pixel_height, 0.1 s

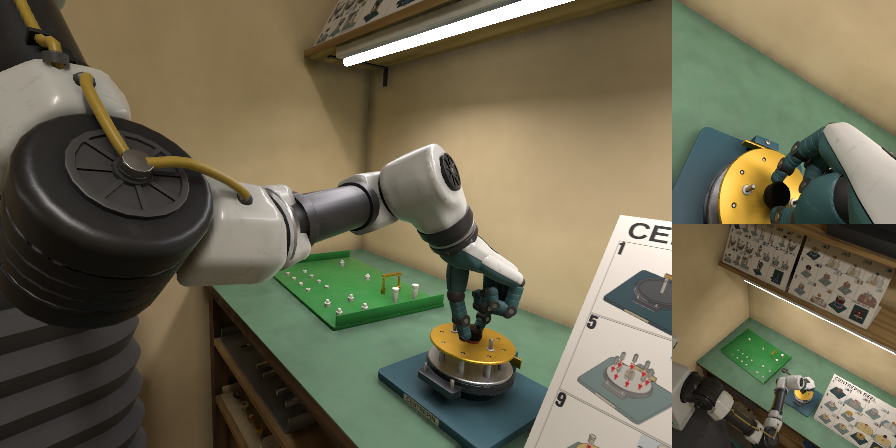R 193 224 474, 0 100 0, 95 0 32, 8, tips 8 31 125, 21 63 126, 7 45 70, -10 42 62, -21 41 55. Base. Camera 323, 1 19 98, 100 -4 0

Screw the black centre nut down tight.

R471326098500500500492t510510497i497490496m500500499r500500500l500500500 B500500500
